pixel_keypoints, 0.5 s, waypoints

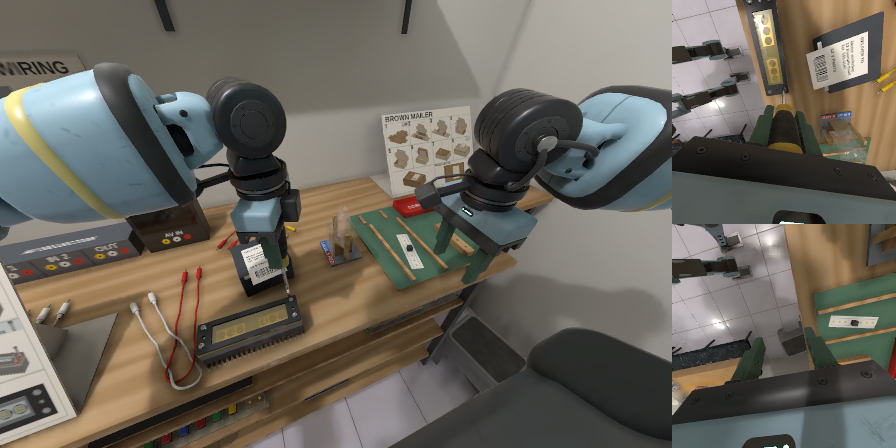R 196 61 369, 0 78 63, -35 -59 73, 55. L -95 48 369, 0 78 63, 2 -63 78, 29. Base. Head -21 39. Camera 472, 0 -77 -63

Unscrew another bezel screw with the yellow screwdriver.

R647462498 L427446501449538459436544547 B500500500
